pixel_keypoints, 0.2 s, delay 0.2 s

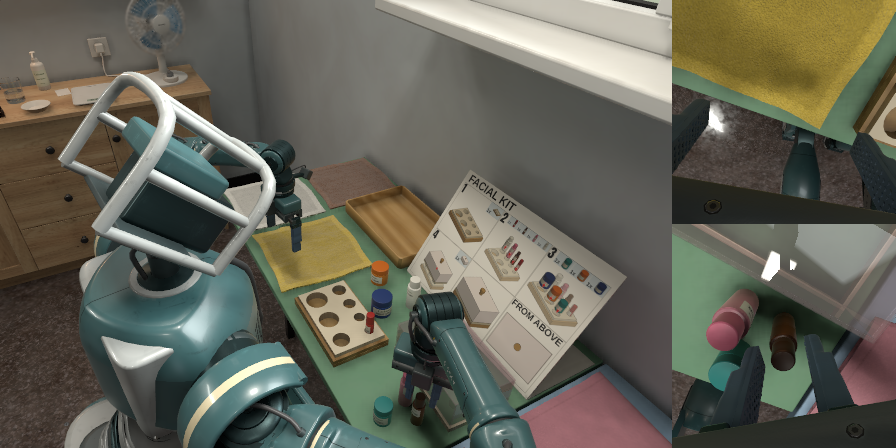R 153 305 849, -1 81 59, 91 26 -33, 32. L -127 24 1152, -1 81 59, 58 48 -66, 110. Base. Camera 823, 1 -81 -59

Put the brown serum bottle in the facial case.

R592694508569750507597767507 L444450500 B500500500
